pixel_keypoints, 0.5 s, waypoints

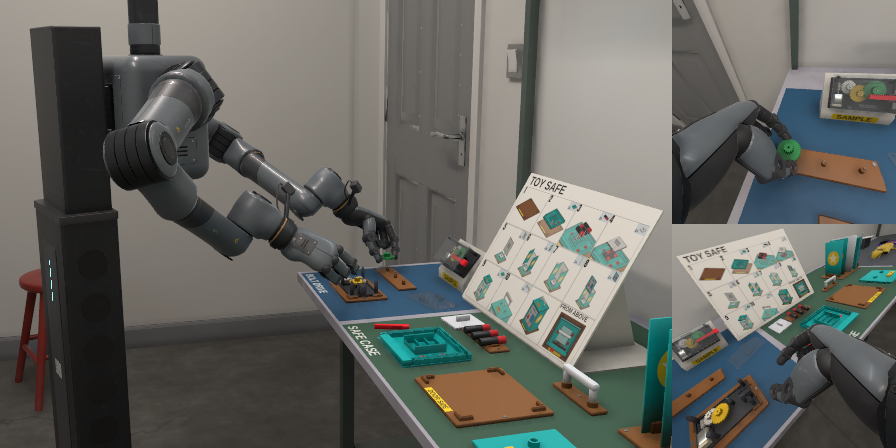R 12 92 1546, 44 53 72, 74 24 -63, 18, tips 17 23 124, 26 70 125, 6 44 75, -13 40 66. L 118 74 1829, 31 93 -20, -71 8 -70, 16, tips 16 -23 124, 25 -67 125, 6 -44 66, -13 -41 58. Base. Camera 508, 0 -98 -21

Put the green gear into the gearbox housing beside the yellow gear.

R477521500497562501513572499t500500500i500499500m500500500r500500500 L532473498545543501551542495t503490498i499511497m500500497r500500499 B500500500
